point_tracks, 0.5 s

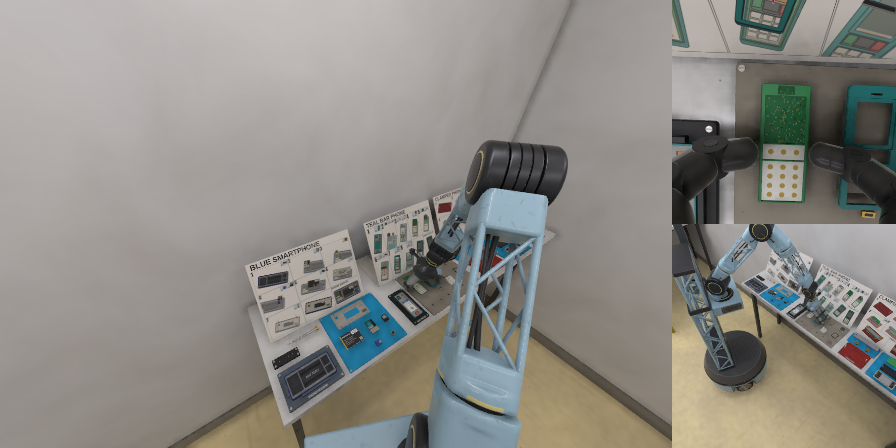R 360 270 1015, -12 68 72, 86 -29 42, 42, tips 0 -34 158, 30 124 157, 0 32 160, -30 124 157. Base. Camera 1635, 0 -83 -56
0: (425.3, 268.5, 0.929)
1: (409.5, 285.5, 1.002)
2: (419.2, 279.9, 1.028)
3: (0.000, -0.034, 0.158)
4: (0.030, 0.124, 0.157)
5: (0.000, 0.032, 0.160)
6: (-0.030, 0.124, 0.157)
base: (0.000, 0.000, 0.000)

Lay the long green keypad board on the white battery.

0: (425.1, 268.8, 0.931)
1: (411.0, 284.8, 1.008)
2: (417.5, 281.1, 1.026)
3: (0.000, -0.028, 0.158)
5: (0.000, 0.027, 0.160)
